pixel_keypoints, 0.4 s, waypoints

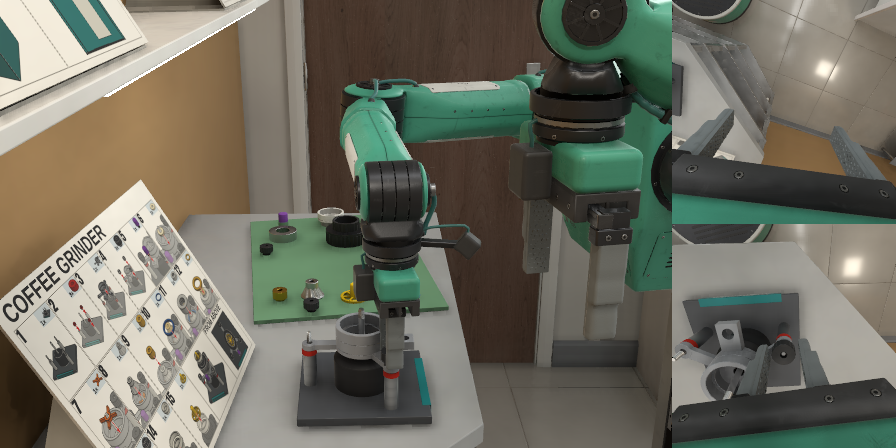R 69 158 981, 2 94 34, 11 34 -93, 33. L 177 49 608, 3 94 34, 13 33 -93, 110. Camera 1457, -3 -94 -34

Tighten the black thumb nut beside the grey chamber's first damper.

R554555500547684482560691519 L738366500765648500696546500
